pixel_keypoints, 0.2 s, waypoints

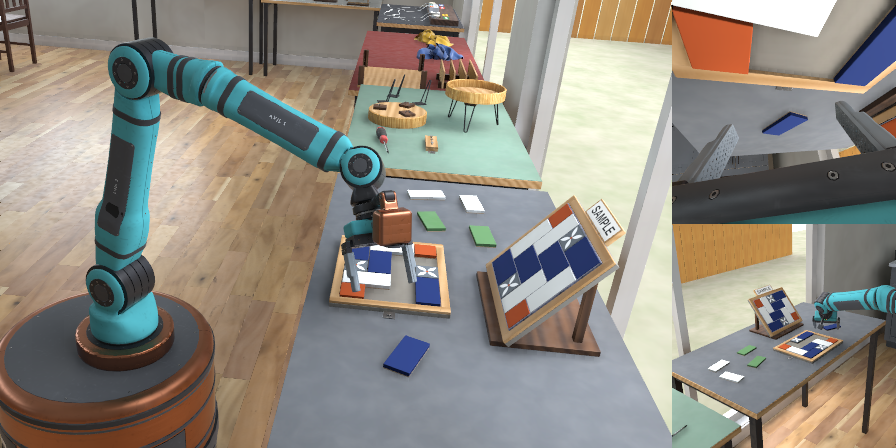R 93 110 1255, 17 97 -16, 93 -11 36, 110. Camera 710, 6 -90 -44

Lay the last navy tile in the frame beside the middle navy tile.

R534510469525613464579588480
